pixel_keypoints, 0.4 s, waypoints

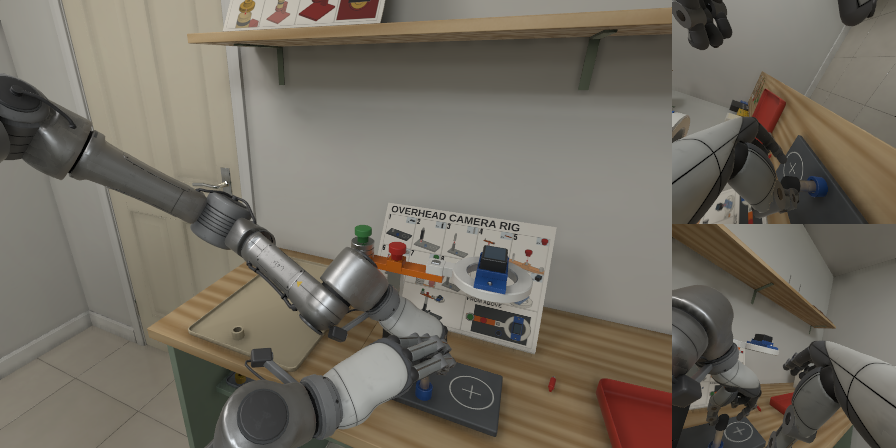R 94 208 538, 49 39 78, 75 -64 -16, 104, tips 9 -10 133, 25 112 135, 6 113 135, -11 113 131. L 160 256 697, 24 70 68, -86 -17 48, 23, tips 14 -23 134, 17 -79 135, 7 -47 80, -11 -43 71. Base. Camera 624, -1 -92 -38

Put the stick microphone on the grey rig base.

R528704499t500500500i500500500m500500500r500500500 L552641483552692479579705469t499506500i500494500m500500500r500500500 B500500500
